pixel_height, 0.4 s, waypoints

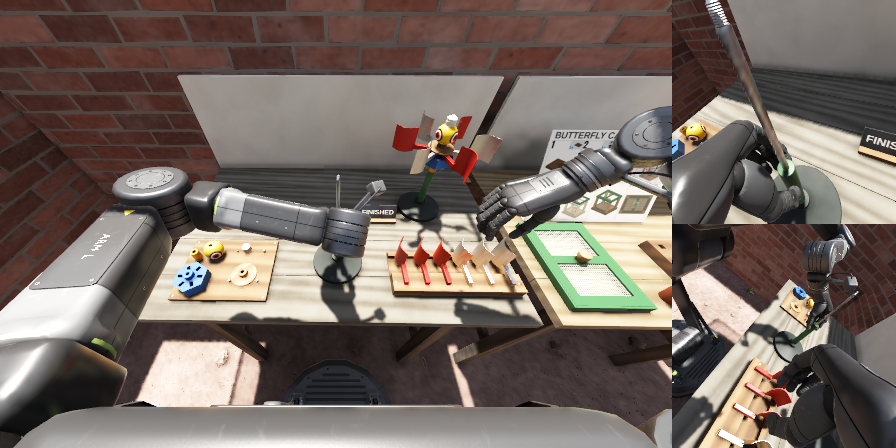R 335 359 275, 0 100 0, -100 0 1, 34, tips 15 22 124, 21 72 125, 4 71 125, -12 72 122, -28 74 109. L 2 455 355, 28 92 29, 73 -1 -68, 28, tips 15 -25 124, 21 -67 125, 4 -68 125, -12 -69 122, -27 -71 110. Base. Head 0 50. Camera 612, 0 77 64, 100 0 0

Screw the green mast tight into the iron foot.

R502233253500500500499t500500500i500499500m500500500r500501500l500500500 L336231157500509500489t499494501i500503500m500509500r500509500l500509500
